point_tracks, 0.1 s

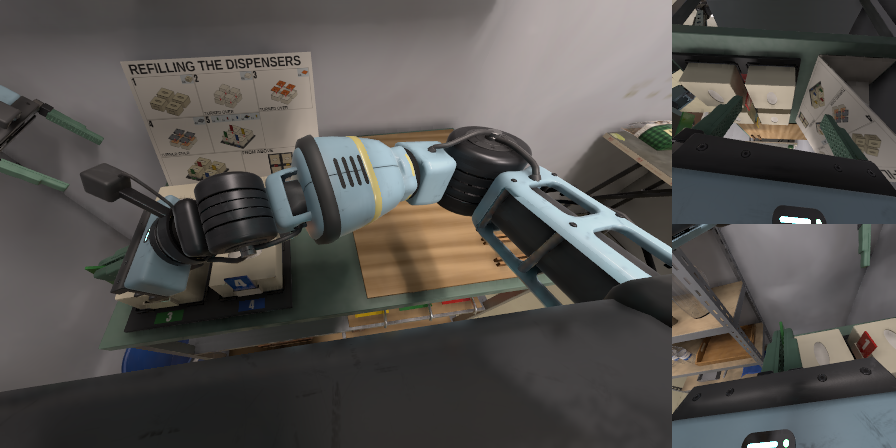R -293 58 292, -91 33 26, -14 -83 55, 3. L -490 -122 424, 56 41 72, 1 -87 49, 110. Base. Head -8 55. Camera 1303, 0 -57 -82
0: (177.1, 239.1, 0.261)
1: (107.0, 276.2, 0.286)
2: (114.1, 259.6, 0.299)
10: (-34.5, 109.8, 0.338)
11: (94.6, 135.3, 0.456)
12: (55.0, 185.7, 0.393)
base: (0.000, 0.000, 0.000)
head: (-0.138, 0.959)

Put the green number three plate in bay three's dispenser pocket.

0: (186.7, 256.1, 0.296)
1: (124.1, 286.3, 0.323)
2: (129.2, 273.1, 0.333)
10: (-33.7, 109.9, 0.339)
11: (95.0, 135.4, 0.456)
12: (55.5, 185.8, 0.393)
